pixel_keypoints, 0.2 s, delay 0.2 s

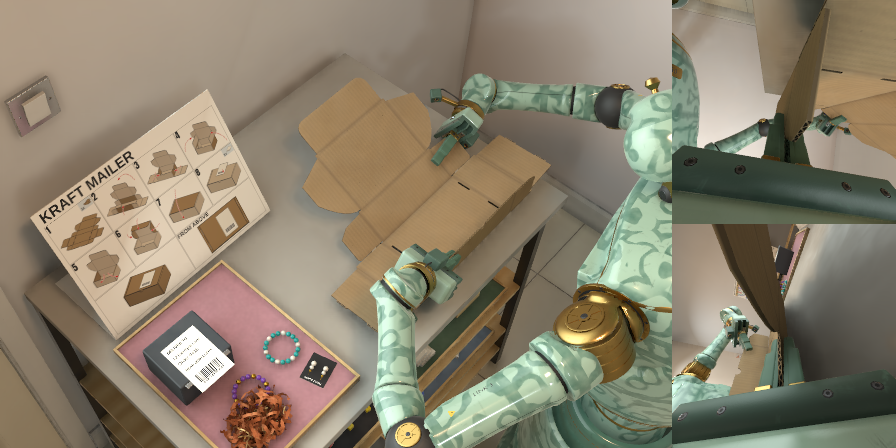R 214 -137 1828, -55 74 -39, -38 20 90, 3. L 221 66 1630, 56 -26 78, -74 -58 34, 3. Base. Camera 1463, 0 -59 -81

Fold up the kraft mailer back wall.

R632357495608419500602417494 L597597513618562514626569516 B500500500
